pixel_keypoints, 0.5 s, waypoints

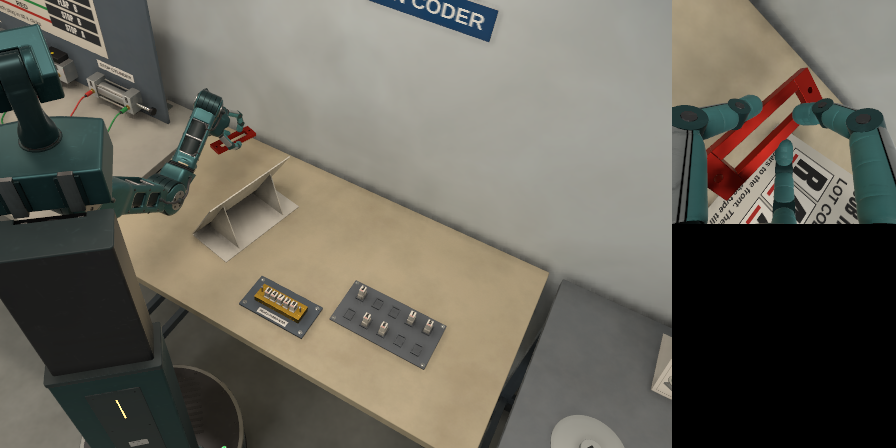R -305 -273 1759, 40 21 89, 89 13 -43, 38, tips 0 -31 152, 16 9 147, -28 16 152. Base. Camera 1343, 7 -65 -76

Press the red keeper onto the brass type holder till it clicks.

R417330428440361424448366421t500511497i500500501m513492495 B500500500
